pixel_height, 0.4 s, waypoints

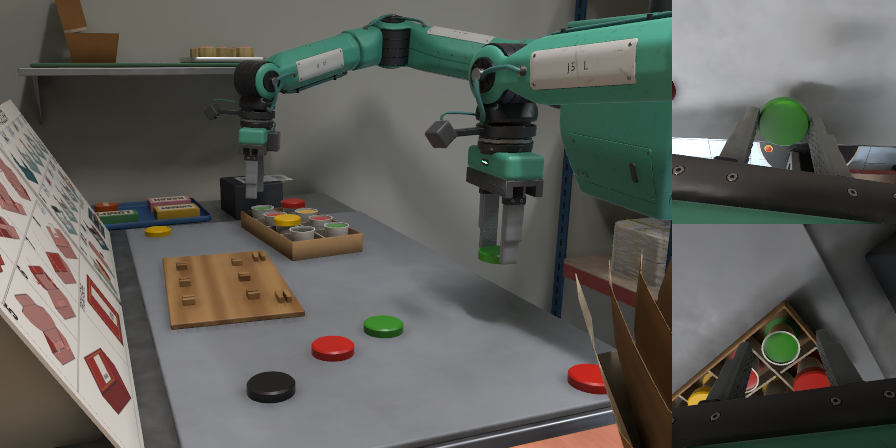R -159 242 1297, -6 100 1, 6 0 100, 62. L 200 224 803, -1 100 0, -22 0 98, 48. Base. Camera 332, 0 23 97, 100 0 0

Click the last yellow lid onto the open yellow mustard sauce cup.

R182191090502500519500 L420217116500500500490
